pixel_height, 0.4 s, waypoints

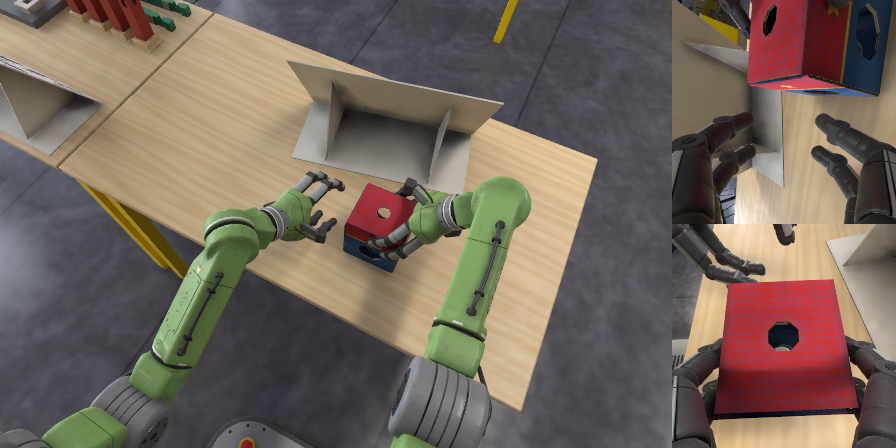R 115 745 391, -54 80 28, 47 0 89, 102, tips 18 -59 148, 18 58 147, -18 58 147, -18 -59 147. L -12 735 436, 59 55 59, -20 81 -55, 60, tips 19 38 147, 18 -38 147, -18 -37 146, -18 38 147. Base. Camera 851, 1 89 46, 100 -1 0

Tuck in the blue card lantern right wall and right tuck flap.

R391223105500500500519t500489499i500512500m500512500r500488500 L319198122494506497501t500500500i500500500m500500500r500500500 B500500500
